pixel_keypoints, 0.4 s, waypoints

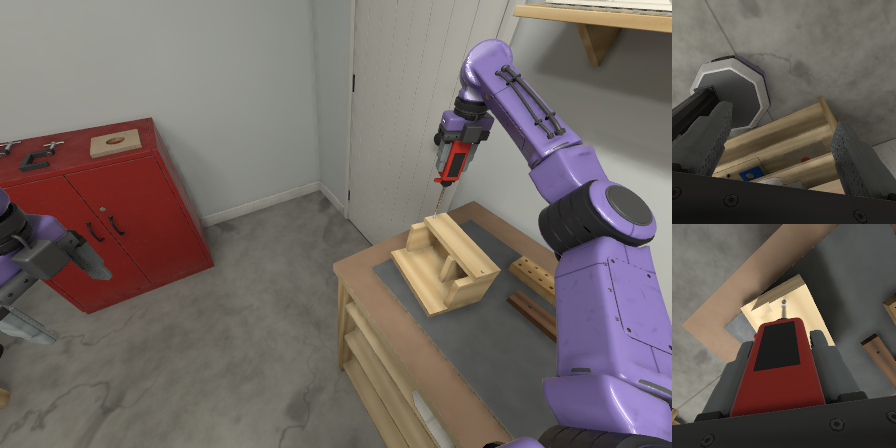R 282 -144 650, 0 73 68, 100 0 0, 46. L -370 108 374, 0 73 68, 11 -68 73, 88. Base. Head -15 43. Camera 655, 0 -73 -68

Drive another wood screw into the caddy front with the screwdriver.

R630340507602413506625413506 L163526498 B500500500
